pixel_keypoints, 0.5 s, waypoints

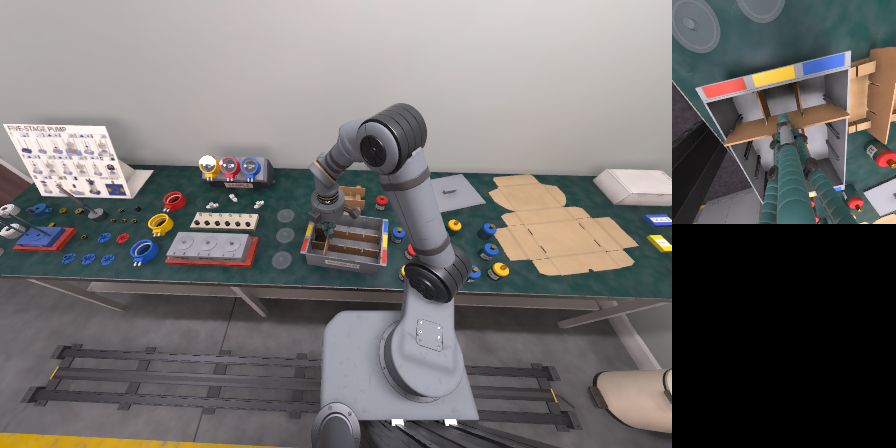R -22 35 816, 1 58 81, -35 -76 55, 7. Base. Head 0 54. Camera 764, 0 -58 -81

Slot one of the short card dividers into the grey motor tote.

R492492541494523539493519531 B500500500 E499500
